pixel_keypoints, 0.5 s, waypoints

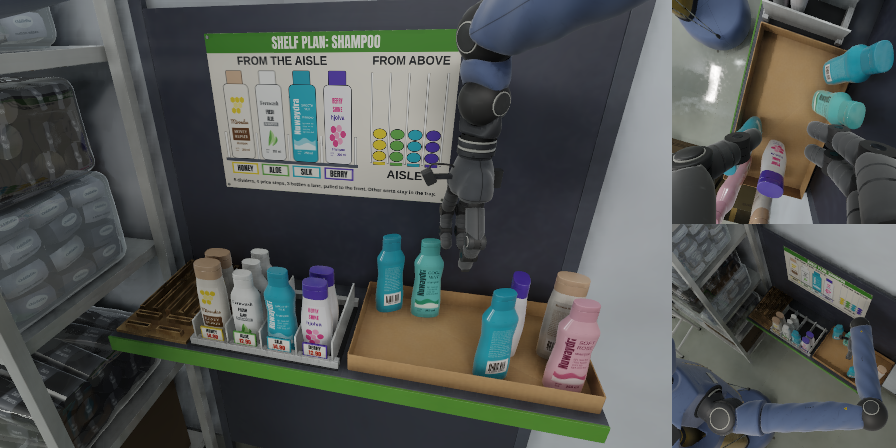R 227 46 740, 0 90 44, 1 -44 90, 53, tips 0 -38 177, 15 37 178, -15 37 178. Base. Camera 605, -2 -89 -45

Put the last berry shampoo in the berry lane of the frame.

R700451477688558484685531474t500500500i500500500m500500500
